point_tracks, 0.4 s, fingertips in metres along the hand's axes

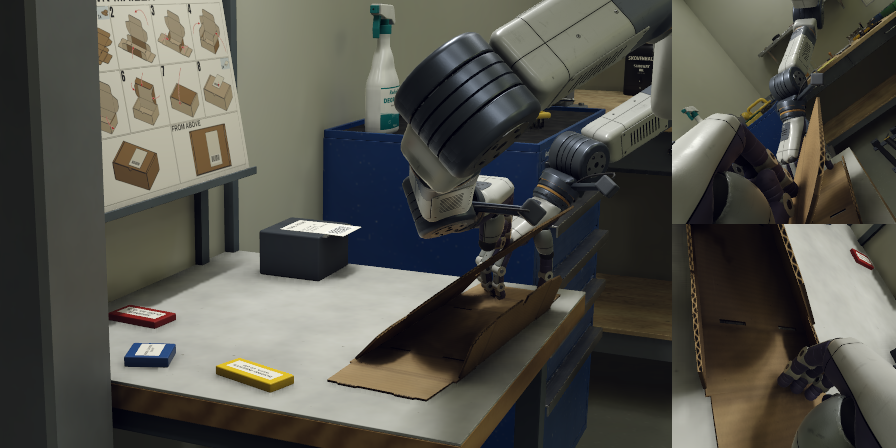R 283 98 1698, -2 98 22, -92 7 -39, 64, tips 15 6 124, 21 84 125, 4 86 125, -12 87 122, -27 84 111. L 218 23 1447, 26 65 71, -35 75 -56, 0, tips 21 -44 80, 17 -49 125, 6 -43 74, -10 -41 66, -22 -39 59. Base. Camera 477, 1 -98 -22
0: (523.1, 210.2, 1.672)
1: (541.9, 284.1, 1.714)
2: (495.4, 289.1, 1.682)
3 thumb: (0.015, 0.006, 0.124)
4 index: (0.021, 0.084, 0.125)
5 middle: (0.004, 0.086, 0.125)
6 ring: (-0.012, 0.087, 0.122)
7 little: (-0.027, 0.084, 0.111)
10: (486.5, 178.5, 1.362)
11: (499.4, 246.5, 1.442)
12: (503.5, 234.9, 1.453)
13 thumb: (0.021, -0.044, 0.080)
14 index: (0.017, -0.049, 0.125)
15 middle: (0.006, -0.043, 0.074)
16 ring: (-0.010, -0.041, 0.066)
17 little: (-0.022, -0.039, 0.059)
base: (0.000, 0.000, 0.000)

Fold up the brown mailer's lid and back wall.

0: (523.2, 220.4, 1.678)
1: (538.4, 294.2, 1.716)
2: (500.1, 298.6, 1.690)
3 thumb: (0.016, 0.019, 0.124)
4 index: (0.021, 0.085, 0.125)
5 middle: (0.003, 0.088, 0.126)
6 ring: (-0.012, 0.086, 0.122)
7 little: (-0.027, 0.086, 0.109)
10: (492.4, 189.2, 1.366)
11: (503.9, 257.5, 1.445)
12: (507.7, 245.9, 1.456)
14 index: (0.017, -0.047, 0.125)
